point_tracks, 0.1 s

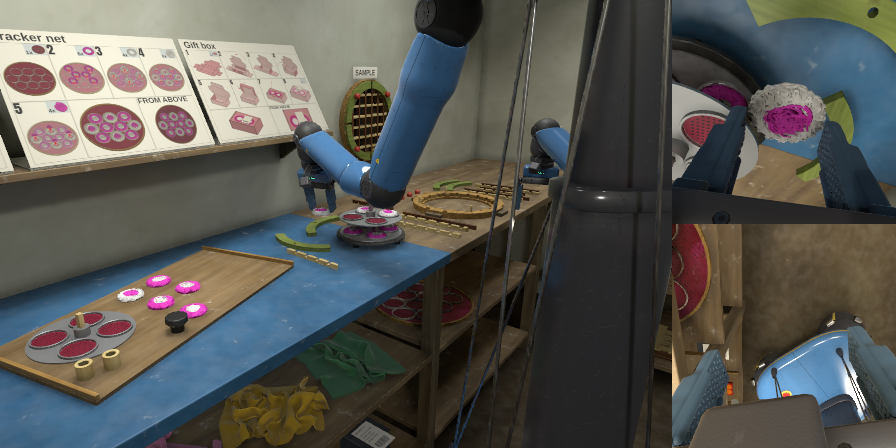R 601 -51 1407, 1 95 30, 91 12 -41, 94. L -39 -54 1369, 15 81 57, -90 -12 42, 55. Base. Camera 1233, -1 -95 -30
0: (540.6, 166.3, 1.371)
1: (515.6, 204.0, 1.430)
2: (556.7, 208.0, 1.384)
10: (314.2, 168.5, 1.301)
11: (310.3, 203.2, 1.385)
12: (333.1, 206.0, 1.353)
base: (0.000, 0.000, 0.000)

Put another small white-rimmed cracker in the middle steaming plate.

0: (540.7, 166.2, 1.371)
1: (515.6, 204.0, 1.430)
2: (556.8, 207.9, 1.383)
10: (330.6, 164.3, 1.315)
11: (327.5, 198.9, 1.399)
12: (349.0, 201.6, 1.364)
